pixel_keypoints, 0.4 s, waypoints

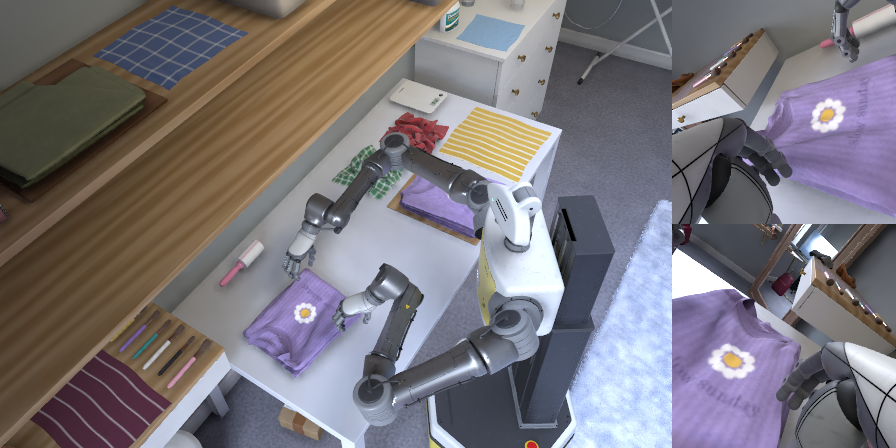R -109 155 2015, 2 70 71, -66 54 -51, 56, tips 13 15 134, 25 87 135, 6 87 136, -12 88 131. L 56 300 1852, 5 67 74, 99 -10 3, 55, tips 13 -15 134, 25 -86 136, 6 -87 135, -11 -87 131. Base. Camera 1685, -7 -66 -75

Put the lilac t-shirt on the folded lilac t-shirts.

R467531503477556504459577501t500500500i500500500m500499500r500500500 L514586531525612535503630520t499500500i500500500m500500500r500500500 B500500500
